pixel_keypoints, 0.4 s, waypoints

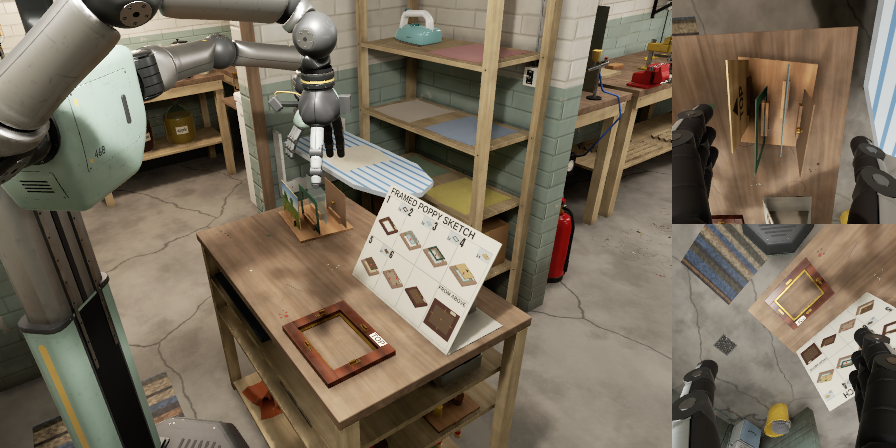R -24 -117 961, 5 87 48, 15 -48 86, 126, tips 0 -75 145, 23 74 147, 0 74 147, -23 74 147. L -95 -267 1768, 5 88 48, 91 -23 34, 126, tips 0 76 145, 23 -74 147, 0 -74 147, -23 -74 147. Base. Camera 878, -5 -87 -48

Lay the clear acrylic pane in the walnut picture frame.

R481317499479431499492389499 L469337499490381499452392500 B501507494
